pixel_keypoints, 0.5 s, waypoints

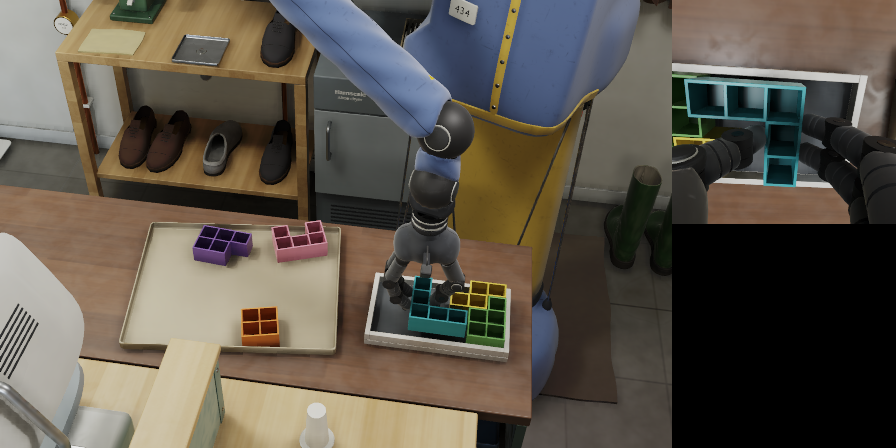R 151 129 1598, -1 73 69, -99 -12 11, 28, tips 0 -27 176, 15 24 178, -15 23 178. Base. Camera 1266, 1 -73 -68

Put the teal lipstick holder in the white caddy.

R587542506591614506574611505t500513495i500489496m500489496 B500501500
